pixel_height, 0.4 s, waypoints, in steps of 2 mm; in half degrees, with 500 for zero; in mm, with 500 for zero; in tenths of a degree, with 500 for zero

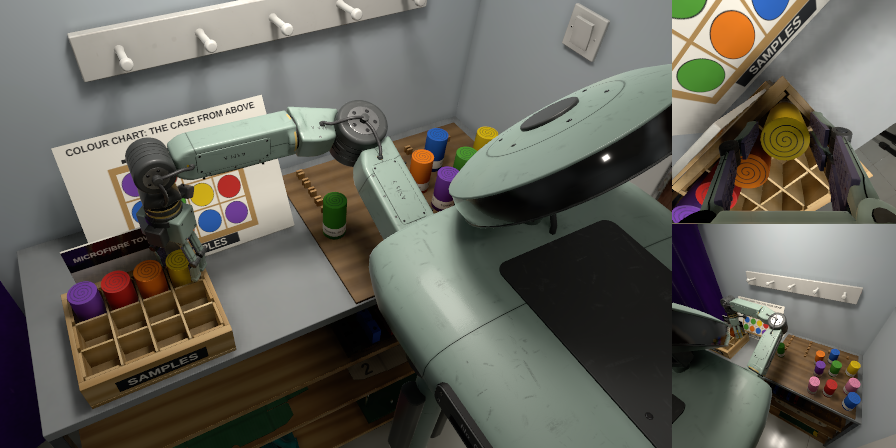R -283 821 663, 0 100 0, 96 0 -29, 64. Base. Camera 1709, 2 73 69, 100 -2 0

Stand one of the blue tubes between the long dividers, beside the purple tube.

R179248464500498500500
